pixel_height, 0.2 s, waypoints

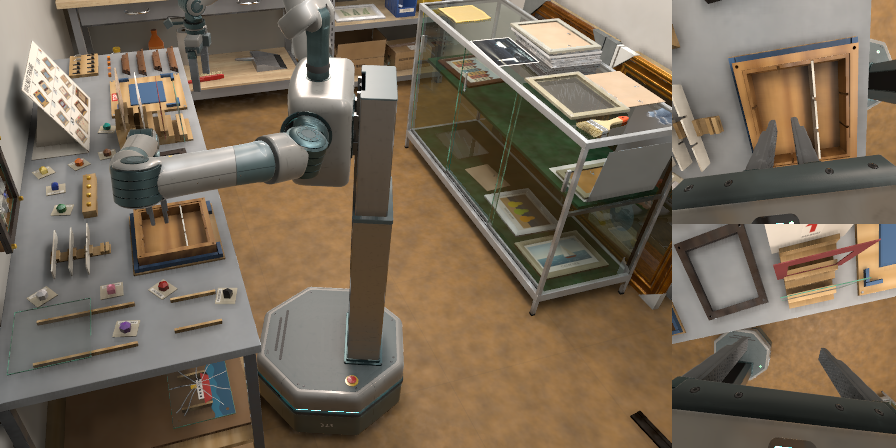R -443 936 1941, 0 100 0, 5 0 100, 128. L -491 1111 1388, 0 100 0, 96 0 30, 26. Base. Camera 1190, 1 63 78, 100 -2 0

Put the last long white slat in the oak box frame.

R201078254 L135222079500500501500 B500500500
